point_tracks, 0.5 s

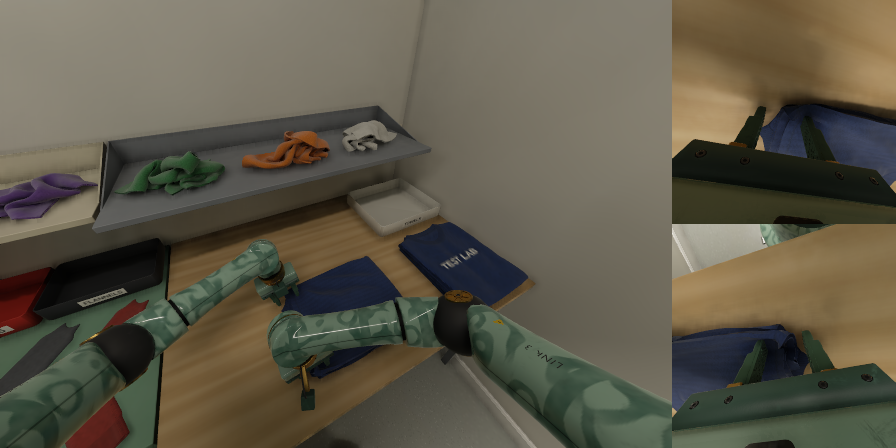R -52 352 550, 14 70 70, -87 42 -25, 50. L -152 227 699, 15 70 69, 87 -43 25, 50. Base. Head 0 40. Camera 641, 0 -77 -64
0: (301.9, 351.3, 0.467)
1: (326.5, 358.1, 0.559)
2: (301.0, 374.5, 0.542)
10: (273.1, 274.8, 0.615)
11: (296.5, 290.1, 0.707)
12: (275.7, 301.5, 0.690)
base: (0.000, 0.000, 0.000)
head: (-0.001, 0.699)

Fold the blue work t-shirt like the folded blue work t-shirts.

0: (302.1, 351.3, 0.469)
1: (319.4, 362.8, 0.556)
2: (308.6, 369.8, 0.548)
10: (273.8, 274.8, 0.618)
11: (290.9, 293.6, 0.704)
12: (281.9, 298.5, 0.697)
